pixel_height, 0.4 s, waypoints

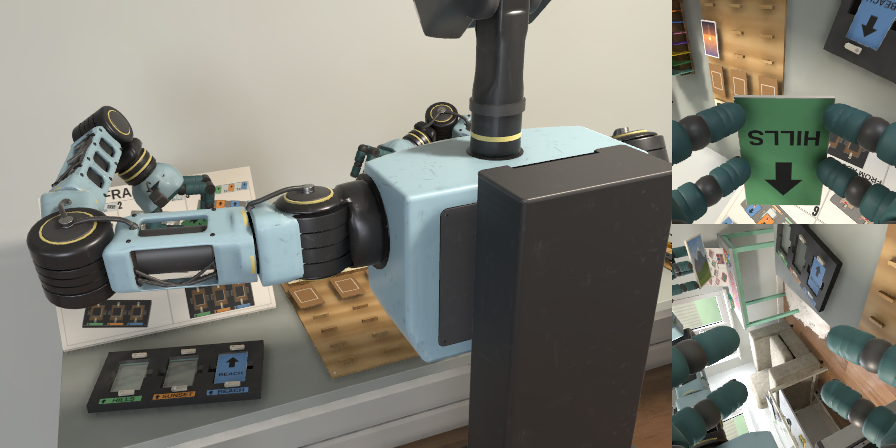R 27 483 1173, -75 42 -51, 41 90 14, 45, tips 19 -31 115, 19 30 115, -19 30 114, -19 -30 114. L -257 466 1006, 52 83 18, -78 55 -30, 39, tips 19 28 113, 19 -28 113, -19 -28 113, -19 28 113. Base. Camera 726, -2 42 91, 100 5 0

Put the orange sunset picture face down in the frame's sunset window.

R382221182532509443501t500500500i500500500m500499501r500501500 L149292170468531548485t500497499i500504499m500504499r500496499 B500500500
